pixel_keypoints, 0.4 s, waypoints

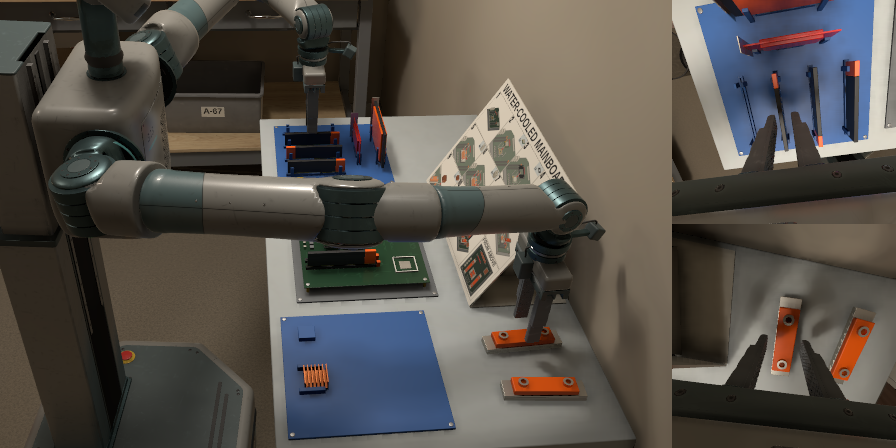R 339 176 1358, -3 79 62, 14 61 -78, 50. L -58 -238 1832, -4 79 61, 10 61 -78, 23. Base. Camera 1863, 4 -79 -61

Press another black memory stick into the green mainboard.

R702571500 L476296510 B500500500
